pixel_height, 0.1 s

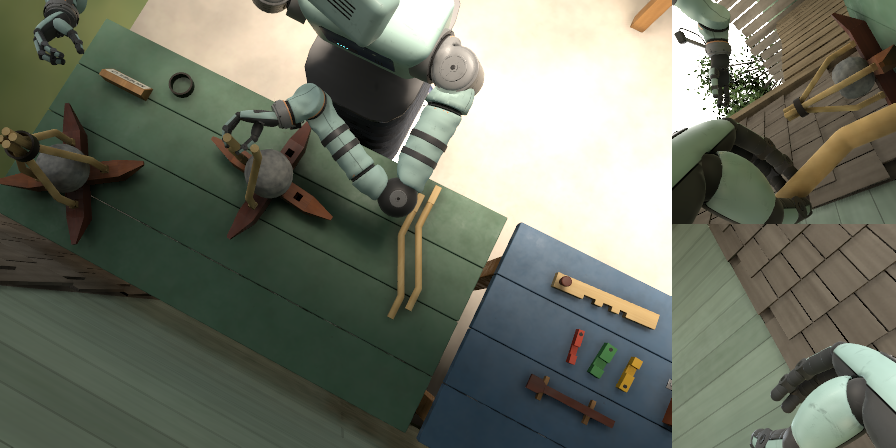R -523 968 504, 69 -11 -71, -66 -48 -57, 27, tips 13 20 105, 18 59 105, 3 59 105. L -237 1157 375, -53 13 -84, 83 32 -47, 13, tips 13 -26 104, 18 -52 105, 4 -52 105. Base. Camera 1370, -1 99 17, 100 1 0

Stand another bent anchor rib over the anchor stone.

R068052401t500500500i500500500m500500500 L239145210498500509487t502490497i499507498m500503499 B500500500
